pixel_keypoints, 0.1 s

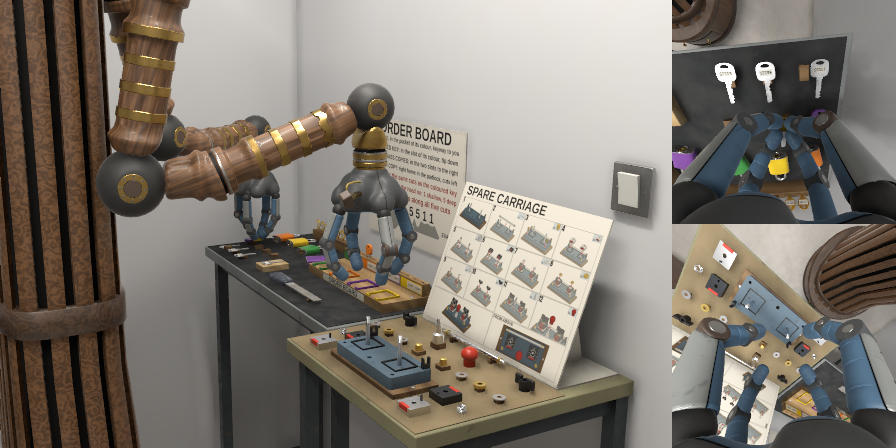R 58 78 1490, 0 97 23, -38 -21 90, 78, tips 0 -49 179, 49 0 179, 0 48 179, -48 0 179. L -217 23 2324, 0 97 24, -92 -10 37, 10, tips 0 14 177, 16 1 179, 0 -15 178, -16 0 179. Base. Camera 598, 0 -97 -23

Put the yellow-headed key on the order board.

R532465500545576498521554501t500500500i500500500m500500500r500500500 L426446489423508491429511492t500489493i479499487m500517489r520500487 B500500500
